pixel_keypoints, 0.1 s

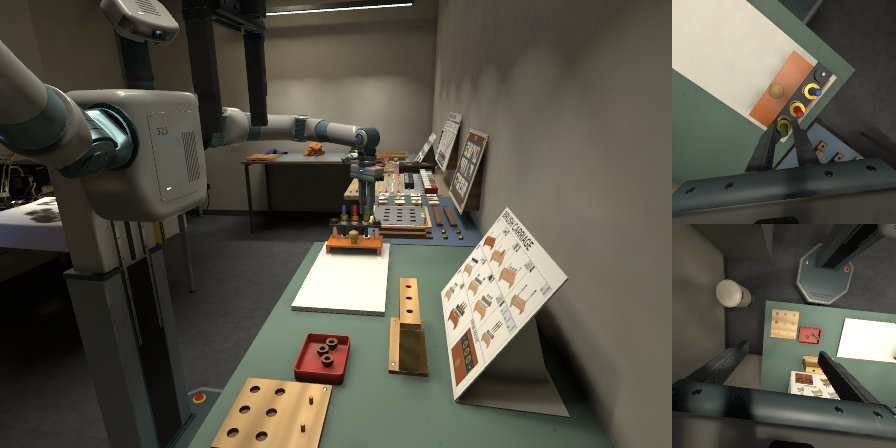R -131 -140 504, 2 95 30, 20 -30 93, 128. L 111 -45 1350, 2 95 30, -58 -23 78, 29. Base. Camera 528, -3 -95 -30

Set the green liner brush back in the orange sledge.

R393196500 L528421494521467506537474483 B500500500
